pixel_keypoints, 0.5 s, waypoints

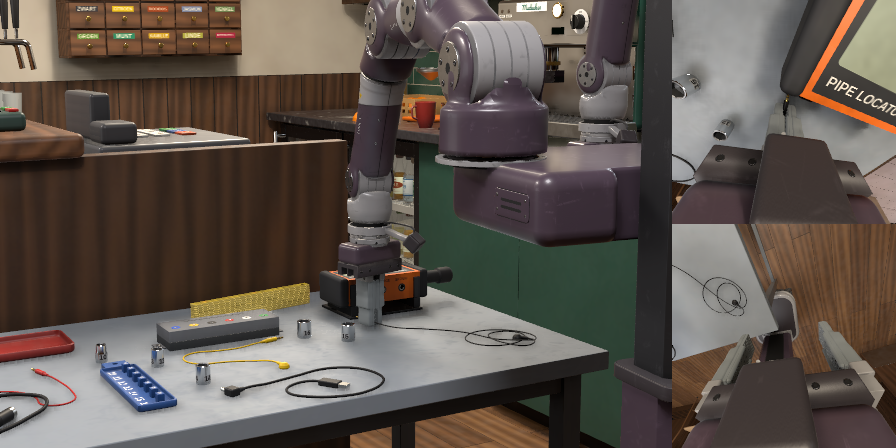R 402 -3 1643, 1 99 17, 94 -7 34, 94. L 55 149 1738, 1 99 17, 77 -12 63, 5. Base. Camera 455, -1 -99 -17

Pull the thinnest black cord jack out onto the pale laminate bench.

R763378500728499500792492500 L533530500542636502524642498 B500500500
